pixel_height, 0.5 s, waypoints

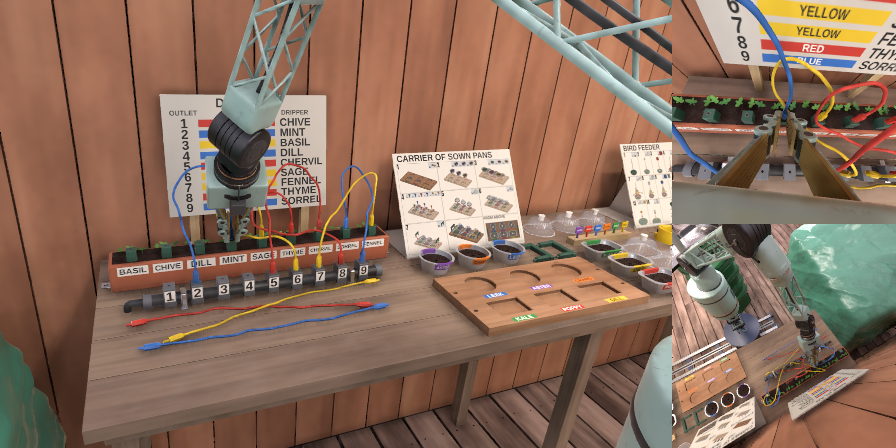R -222 476 1061, -17 81 56, 96 1 28, 11. Base. Camera 602, 2 38 92, 100 -6 0

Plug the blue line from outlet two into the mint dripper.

R231231127501500501515 B500500500
